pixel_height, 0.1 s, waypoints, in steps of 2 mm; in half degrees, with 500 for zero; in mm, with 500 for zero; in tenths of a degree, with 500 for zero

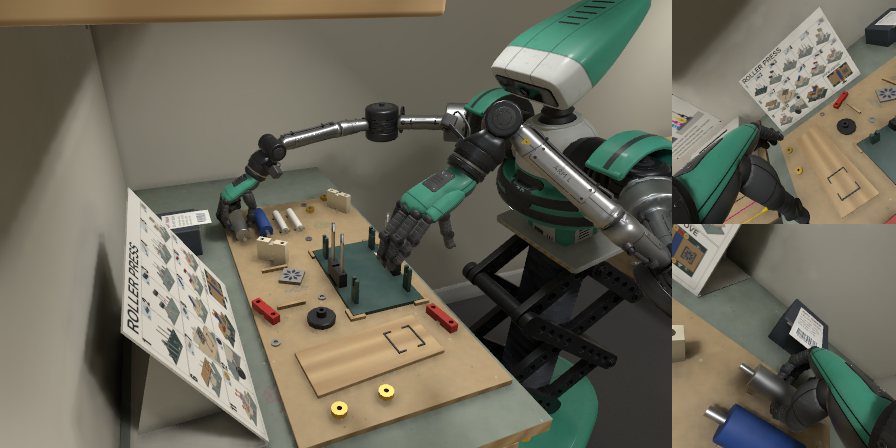R -250 580 1069, 0 100 0, -93 0 -36, 29, tips 15 24 124, 23 68 125, 5 68 125, -10 40 60, -21 40 54. L 131 375 616, 0 100 0, 94 0 35, 96, tips 15 12 123, 21 -106 124, 4 -106 125, -12 -107 122, -28 -104 102. Base. Camera 1415, 0 47 88, 100 -1 0

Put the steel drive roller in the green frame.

R238224417499501500486t505540484i498482495m500480492r500500499l500500499 L416248520 B500500500
